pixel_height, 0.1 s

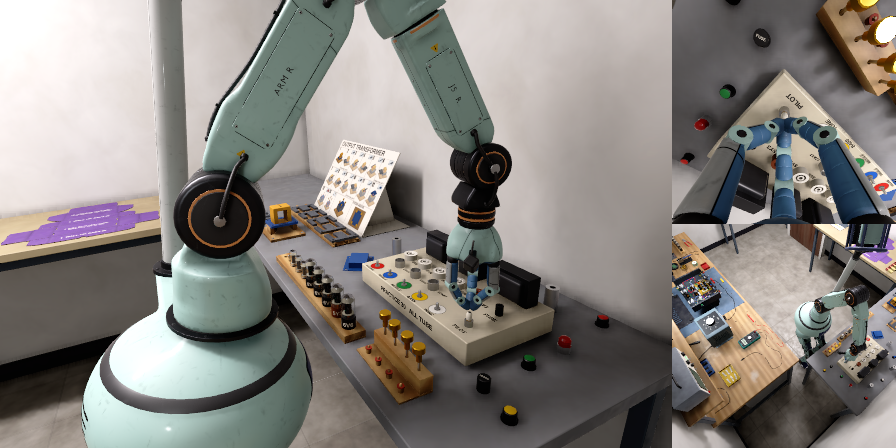R 224 387 640, 0 100 0, -63 0 78, 0, tips 0 -6 147, 6 3 147, -6 3 147. Base. Camera 493, -2 33 94, 100 5 0

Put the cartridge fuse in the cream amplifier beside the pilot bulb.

R470298111500500500500t500508496i490495495m510494495 B500500500
